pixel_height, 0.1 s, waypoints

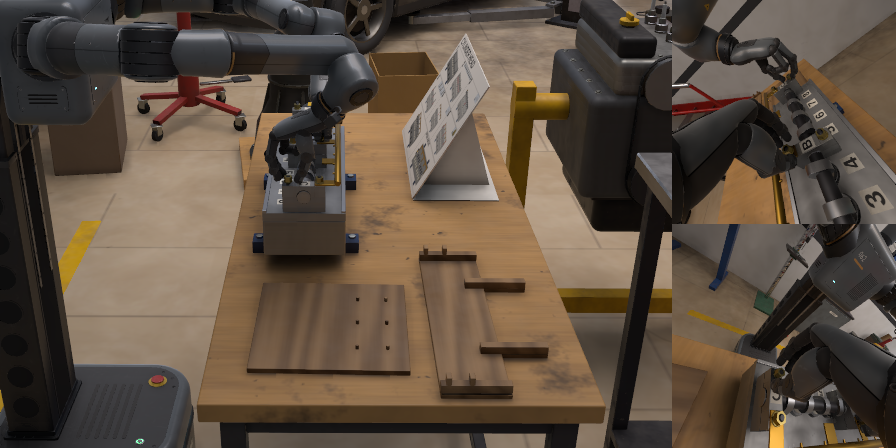R -85 677 1557, -7 100 3, -94 -8 34, 20, tips 17 28 124, 25 66 125, 6 65 125, -13 40 67. L -29 674 1766, 0 100 -7, -8 7 99, 21, tips 17 -28 124, 25 -65 124, 6 -65 125, -13 -40 66. Base. Camera 865, 0 45 89, 100 0 0

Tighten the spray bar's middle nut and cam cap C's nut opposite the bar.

R288174187499538500501t500500500i500501499m500500500r500500500 L319130192500446499501t500500500i500499500m500500500r500499499 B500500500
